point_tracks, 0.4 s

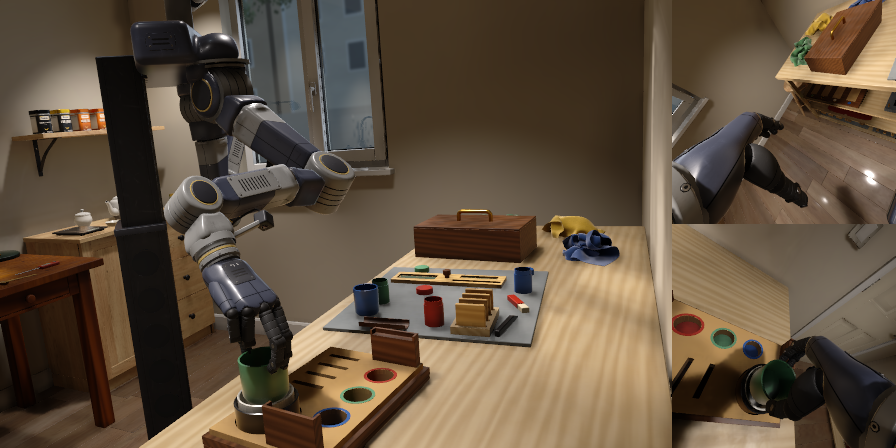R -103 182 777, 9 98 18, 67 8 -74, 60, tips 15 8 124, 24 83 125, 7 82 125, -10 43 56, -22 42 51. L -169 -136 1766, 8 98 18, -84 17 -52, 96, tips 15 12 123, 21 -106 124, 4 -106 125, -13 -107 122, -28 -104 102. Base. Camera 432, -9 -98 -18
0: (251.1, 270.7, 0.755)
1: (245.2, 346.9, 0.807)
2: (277.9, 361.5, 0.747)
3: (0.015, 0.008, 0.124)
4: (0.024, 0.083, 0.125)
5: (0.007, 0.082, 0.125)
6: (-0.010, 0.043, 0.056)
7: (-0.022, 0.042, 0.051)
10: (277.6, 141.8, 1.745)
11: (264.9, 182.4, 1.736)
12: (297.5, 177.7, 1.796)
13: (0.015, 0.012, 0.123)
14: (0.021, -0.106, 0.124)
15: (0.004, -0.106, 0.125)
16: (-0.013, -0.107, 0.122)
17: (-0.028, -0.104, 0.102)
base: (0.000, 0.000, 0.000)

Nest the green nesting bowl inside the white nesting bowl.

0: (253.2, 288.1, 0.759)
1: (250.0, 364.1, 0.805)
2: (276.5, 377.0, 0.757)
3: (0.016, 0.030, 0.122)
4: (0.023, 0.072, 0.124)
5: (0.006, 0.071, 0.123)
7: (-0.021, 0.041, 0.051)
10: (277.5, 141.8, 1.745)
11: (264.8, 182.4, 1.736)
12: (297.5, 177.7, 1.796)
